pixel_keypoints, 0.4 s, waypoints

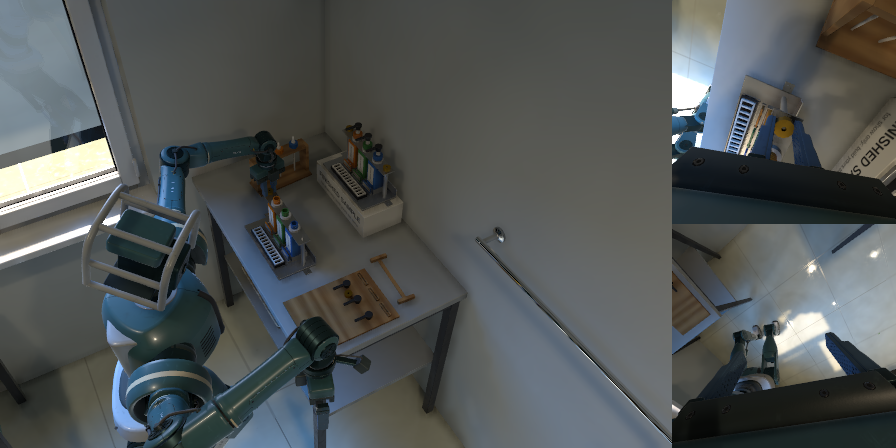R -35 348 1286, -1 69 72, 16 71 -68, 110. L -228 -114 2181, -1 69 72, 77 -46 45, 24. Base. Camera 1640, 1 -69 -72

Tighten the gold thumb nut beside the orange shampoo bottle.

R481708500 L431409500438446498429451502
